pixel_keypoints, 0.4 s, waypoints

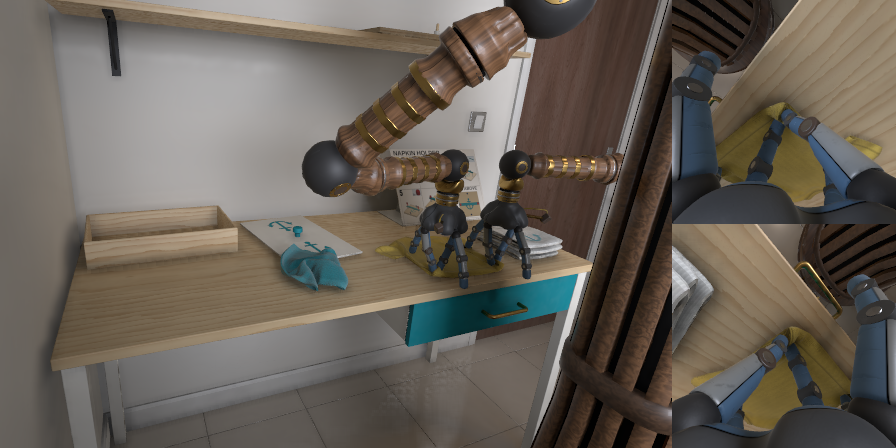R 478 102 1261, -7 95 32, -90 8 -42, 0, tips 0 -5 182, 115 0 177, 0 12 184, -115 0 177. L 281 114 1179, -7 94 33, -91 7 -41, 0, tips 0 8 182, 115 0 177, 0 -11 184, -116 0 177. Base. Camera 498, 7 -95 -32

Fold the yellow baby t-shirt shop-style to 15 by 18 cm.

R670485489t500535478i500500500m500451462r500500500 L607491487598553487604552487t500466477i500500500m500549463r500500500 B500500500
